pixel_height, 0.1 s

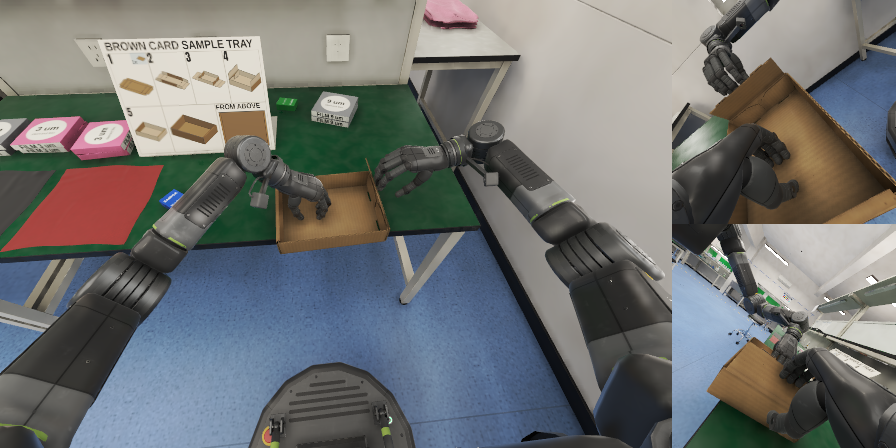R 139 444 420, -56 83 -9, -82 -56 -12, 49, tips 15 15 124, 21 79 125, 4 79 126, -13 80 122, -27 81 109. L -59 513 391, 1 100 0, -99 1 -15, 31, tips 15 -24 125, 21 -70 125, 4 -70 126, -12 -70 121, -28 -72 109. Base. Head -6 46. Camera 530, 1 82 58, 100 -1 0

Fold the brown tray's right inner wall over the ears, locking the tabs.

R387188086500500499501t500500500i500500500m500501500r500500500l500500500 L309218004500500499498t496498499i500500501m500500500r500500500l500500500 B500500500 E499500
